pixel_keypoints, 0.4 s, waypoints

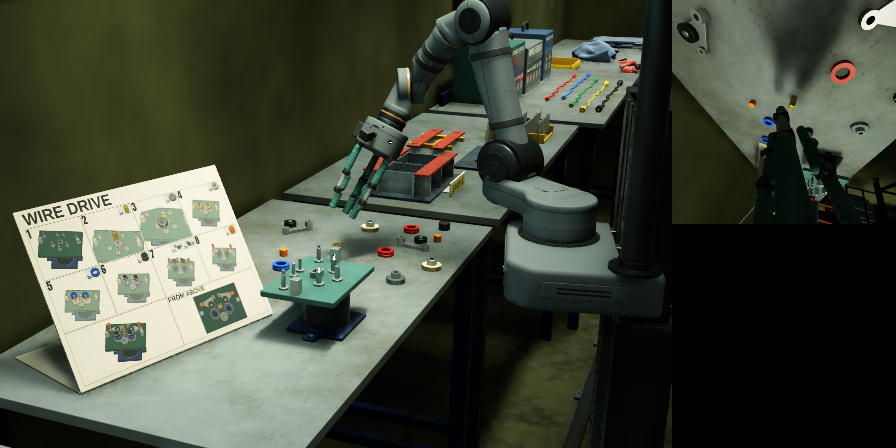R 21 -36 2033, -47 88 7, 84 42 35, 41. Base. Camera 699, 1 -95 -31

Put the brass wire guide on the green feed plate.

R527404486494475494515481503 B500500500
